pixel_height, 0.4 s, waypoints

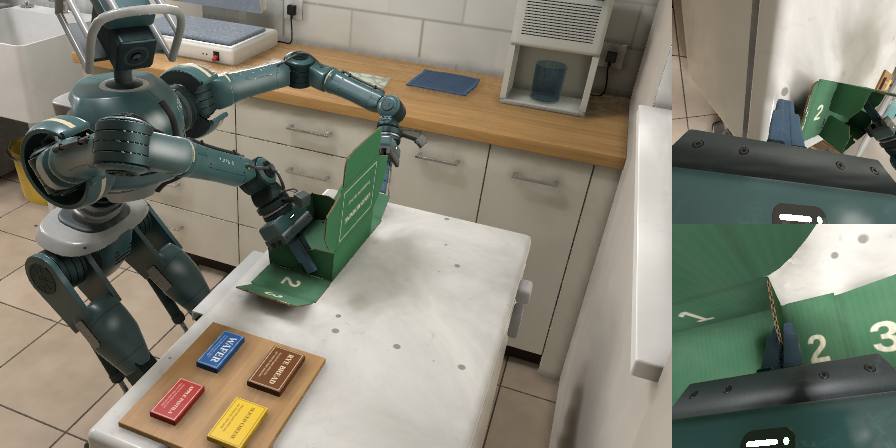R -12 720 1081, 55 80 -25, -42 0 -91, 2. L 152 718 1434, -9 75 -65, -32 -64 -69, 0. Base. Camera 748, 3 50 87, 100 -5 0

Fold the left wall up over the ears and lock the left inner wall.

R310266025499500499498 L378194023500500500500 B500500500
